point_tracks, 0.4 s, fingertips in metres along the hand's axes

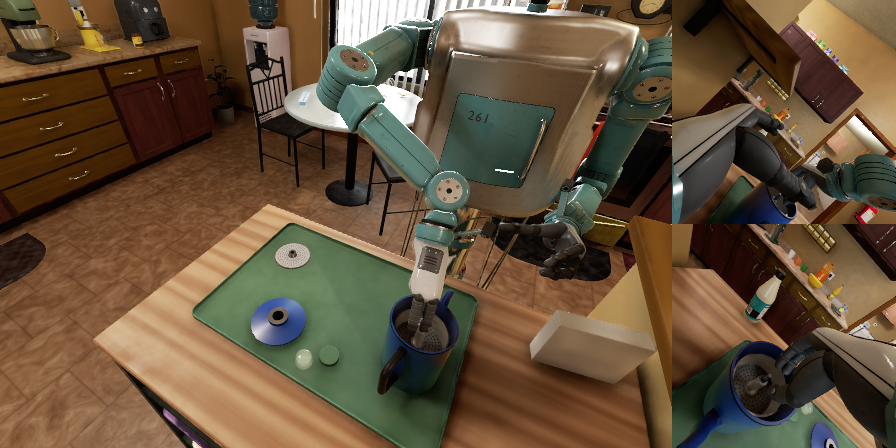R 153 165 570, -3 81 58, -40 52 -75, 26, tips 15 26 124, 24 68 125, 7 68 125. L 334 37 555, -98 1 -19, -17 -53 83, 96, tips 15 12 123, 21 -106 124, 4 -106 125. Camera 656, 3 -77 -63
0: (433.8, 265.3, 0.500)
1: (422.1, 304.9, 0.587)
2: (417.1, 324.0, 0.552)
3 thumb: (0.015, 0.026, 0.124)
4 index: (0.024, 0.068, 0.125)
5 middle: (0.007, 0.068, 0.125)
10: (581.6, 242.7, 0.578)
11: (504.6, 226.3, 0.603)
12: (548.9, 265.3, 0.507)
13 thumb: (0.015, 0.012, 0.123)
14 index: (0.021, -0.106, 0.124)
15 middle: (0.004, -0.106, 0.125)

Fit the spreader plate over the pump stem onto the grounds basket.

0: (398.3, 232.6, 0.532)
1: (394.3, 274.8, 0.619)
2: (381.9, 289.4, 0.587)
3 thumb: (0.015, 0.025, 0.124)
5 middle: (0.007, 0.069, 0.125)
10: (581.5, 242.6, 0.578)
11: (504.5, 226.2, 0.603)
12: (548.8, 265.2, 0.507)
